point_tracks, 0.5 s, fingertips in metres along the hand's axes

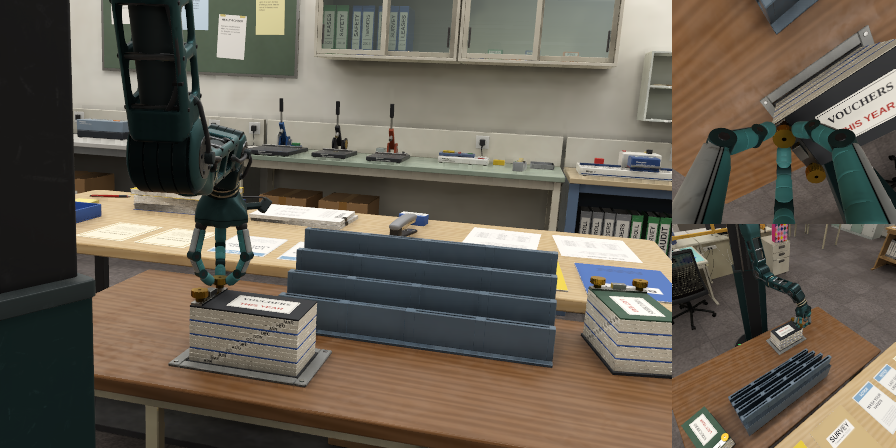R -204 91 1215, -5 98 19, 18 19 -97, 24, tips 0 -20 152, 17 10 152, -18 11 152. Base. Camera 461, 4 -98 -19
0: (220.5, 207.3, 1.193)
1: (219.3, 271.1, 1.236)
2: (219.7, 277.7, 1.194)
3 thumb: (0.000, -0.020, 0.152)
4 index: (0.017, 0.010, 0.152)
5 middle: (-0.018, 0.011, 0.152)
base: (0.000, 0.000, 0.000)

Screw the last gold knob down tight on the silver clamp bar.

0: (220.8, 206.0, 1.192)
1: (213.2, 269.7, 1.236)
2: (226.2, 277.0, 1.191)
3 thumb: (0.000, -0.025, 0.152)
4 index: (0.022, 0.013, 0.152)
5 middle: (-0.023, 0.013, 0.152)
